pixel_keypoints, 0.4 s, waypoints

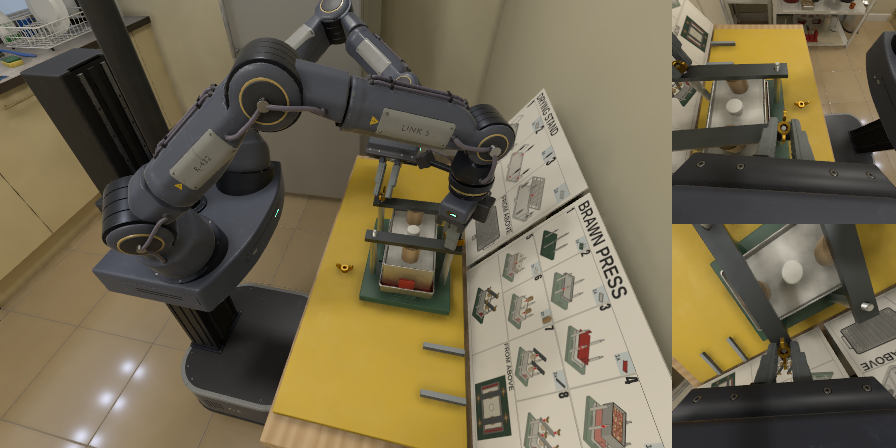R 225 29 661, 4 72 69, 61 -57 55, 16. L 104 -71 767, -24 97 3, -92 -24 30, 16. Base. Camera 665, -5 -71 -70

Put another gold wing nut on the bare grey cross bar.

R630449502609537490623508512 L559373502533447507560456497 B500500500
